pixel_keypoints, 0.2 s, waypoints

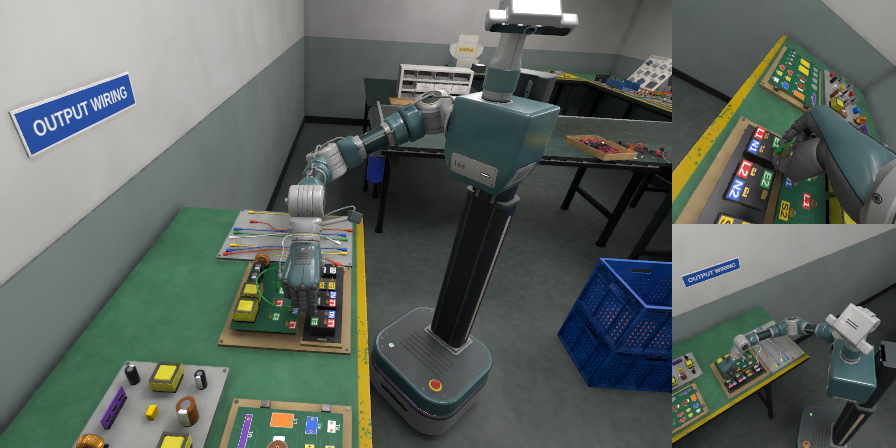R -46 174 754, 5 88 48, -11 48 -87, 5, tips 15 33 124, 16 61 125, 6 44 76, -10 41 66, -21 39 59. Base. Camera 1425, 5 -84 -54

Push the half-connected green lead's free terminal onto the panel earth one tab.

R470544493477611490476620498t500500500i500499500m500499498r500500500l499500500 B500500500
